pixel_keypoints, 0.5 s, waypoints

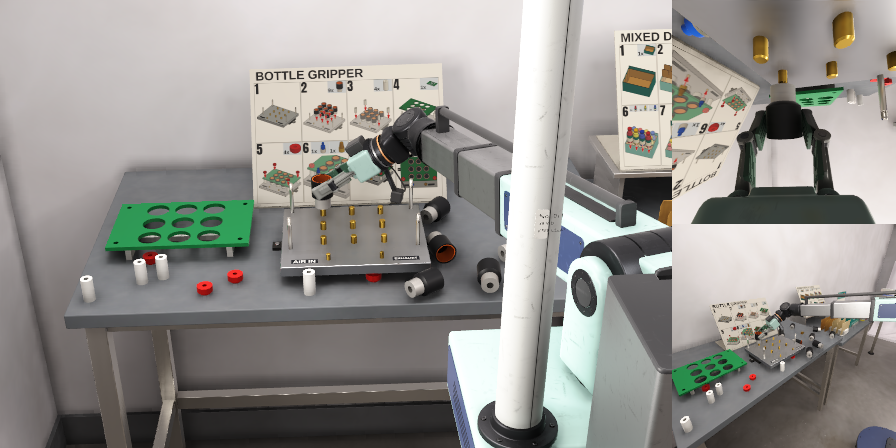R -24 -77 1857, -78 43 46, -24 47 -85, 43. Camera 923, -3 -88 -48

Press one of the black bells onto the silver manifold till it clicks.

R534407503490440500484457505
